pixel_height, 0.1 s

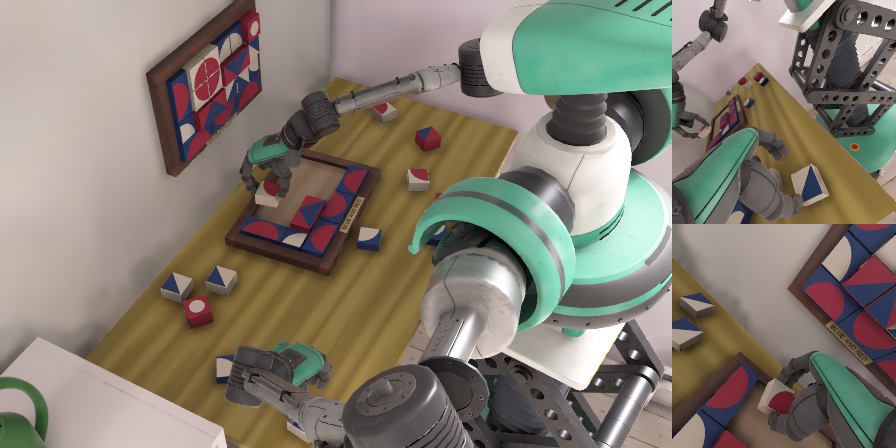R -123 965 1033, 0 100 0, -96 0 28, 39, tips 15 19 124, 24 72 126, 7 72 126, -10 42 56, -22 41 51. L -37 990 586, -1 100 1, -51 1 -86, 57, tips 15 -11 124, 24 -83 126, 7 -82 125, -10 -40 66, -21 -40 59. Base. Camera 1045, 1 72 70, 100 -1 0

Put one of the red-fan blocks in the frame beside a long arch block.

R262196066500510500485t501512498i499493499m499493498r500499500l500500500 L303408052499509500501t500500500i500500500m500500500l500500499 B500500500
